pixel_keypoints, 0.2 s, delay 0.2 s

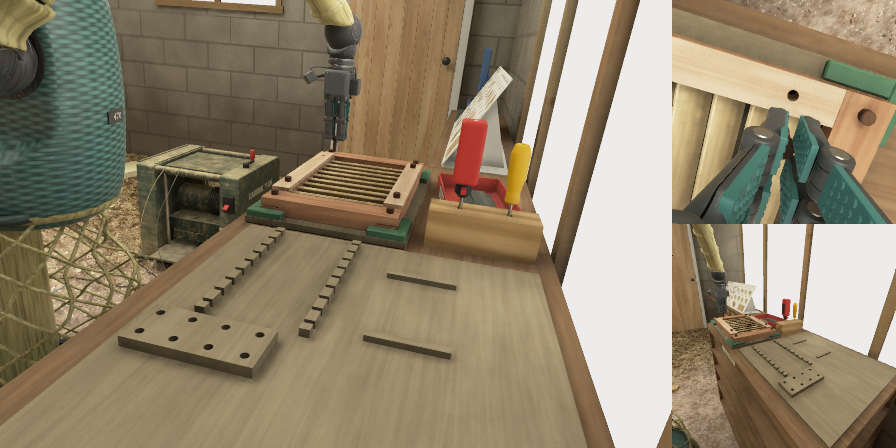R -1 -224 1188, -8 93 36, 26 -33 91, 8. Base. Camera 344, 7 -93 -36

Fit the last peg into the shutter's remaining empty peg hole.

R493292508487368511490366505 B500500500
